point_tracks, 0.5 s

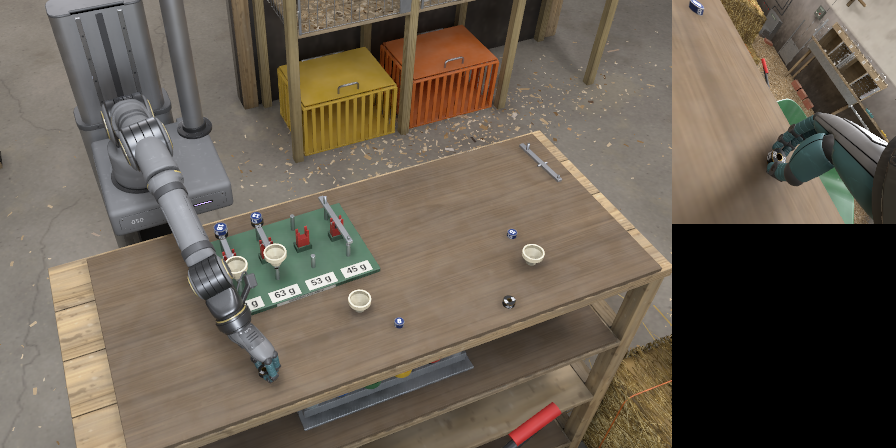R -134 272 1319, 1 70 71, 71 50 -50, 15, tips 12 24 104, 20 52 106, 6 53 105. Base. Camera 1160, -1 -70 -72
0: (257.8, 330.2, 1.234)
1: (257.1, 362.6, 1.328)
2: (269.6, 374.0, 1.310)
3: (0.012, 0.024, 0.104)
4: (0.020, 0.052, 0.106)
5: (0.006, 0.053, 0.105)
base: (0.000, 0.000, 0.000)

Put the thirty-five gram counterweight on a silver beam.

0: (269.9, 266.9, 1.231)
1: (270.4, 306.7, 1.321)
2: (279.1, 311.7, 1.312)
3: (0.014, 0.038, 0.100)
4: (0.018, 0.044, 0.103)
5: (0.005, 0.047, 0.103)
